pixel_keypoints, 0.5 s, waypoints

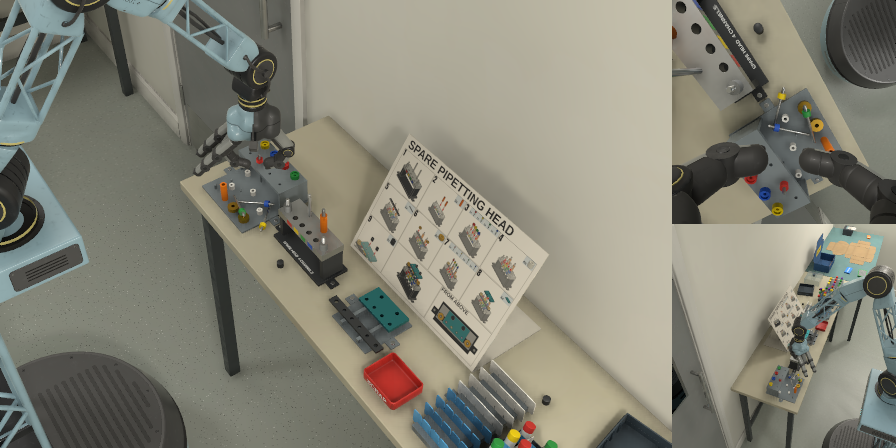R -173 -127 1958, -1 69 72, -100 -1 -1, 26, tips 0 -26 158, 30 125 157, 0 24 160, -30 125 157. Base. Camera 1509, 0 -69 -72

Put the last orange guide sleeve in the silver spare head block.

R382344538396404536378404536t500500501i500500500m500500500r500500500
